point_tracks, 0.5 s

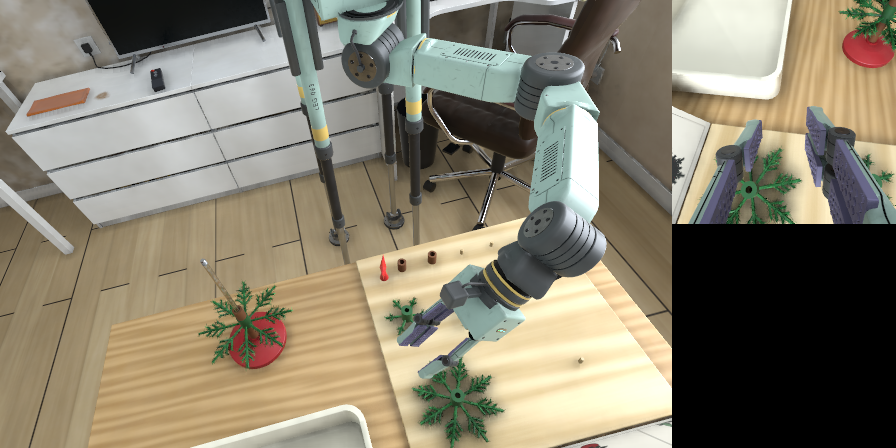R 127 187 581, -56 69 46, -31 -69 65, 40. Camera 718, -15 -64 -75
0: (481.5, 302.1, 0.525)
1: (431.5, 370.4, 0.561)
2: (412.8, 333.4, 0.600)

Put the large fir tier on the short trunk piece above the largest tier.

0: (525.0, 319.0, 0.541)
1: (482.8, 392.0, 0.568)
2: (455.4, 357.0, 0.606)
